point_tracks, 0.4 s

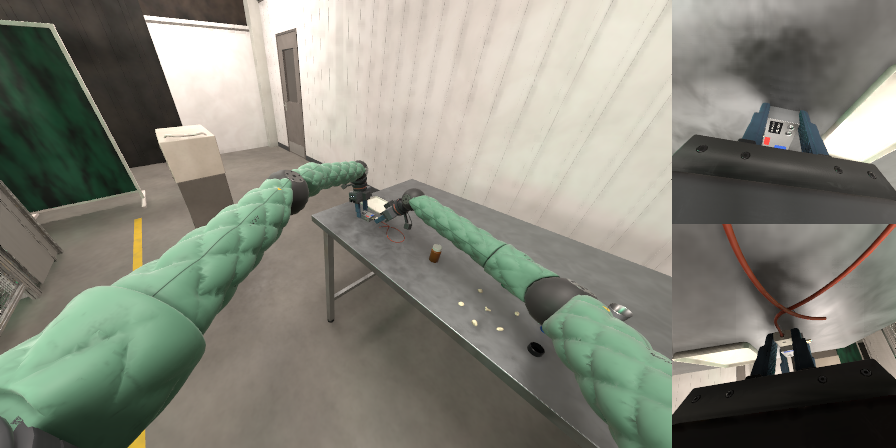R 200 -20 1031, -47 35 81, -71 39 -59, 21. L 127 -52 1086, 13 89 44, 71 -40 59, 39. Camera 576, 0 -83 -55
0: (396.6, 208.0, 0.934)
1: (381.2, 217.0, 1.043)
2: (375.8, 220.3, 1.019)
10: (359.0, 188.5, 1.033)
11: (365.1, 210.0, 1.103)
12: (357.3, 214.5, 1.068)

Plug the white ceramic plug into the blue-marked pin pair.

0: (396.2, 208.6, 0.936)
1: (379.4, 218.0, 1.039)
2: (376.7, 219.7, 1.027)
10: (359.1, 188.4, 1.033)
11: (362.6, 211.4, 1.092)
12: (359.9, 212.9, 1.080)
